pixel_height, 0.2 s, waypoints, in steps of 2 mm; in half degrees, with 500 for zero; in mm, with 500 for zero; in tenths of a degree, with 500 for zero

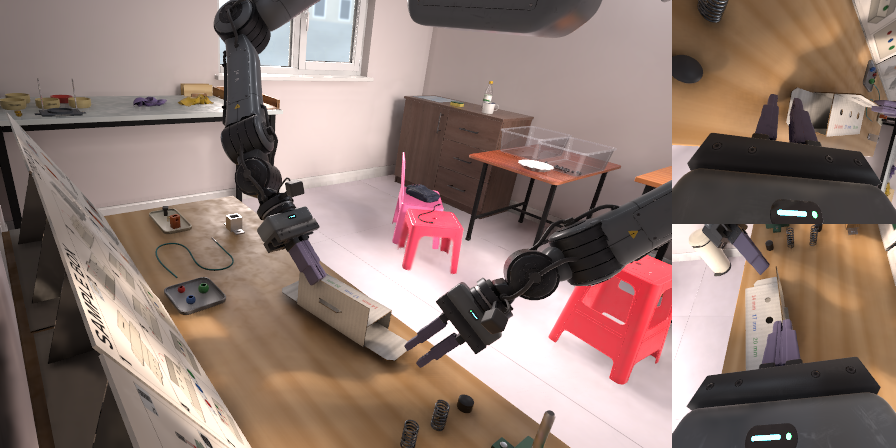R 0 394 658, 57 62 -54, -67 -2 -74, 1. L 173 455 551, -69 72 -4, -62 -56 54, 20. Base. Camera 1285, 4 41 91, 100 -9 0

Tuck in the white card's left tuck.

R315273447500500500499 L413348415499502501500
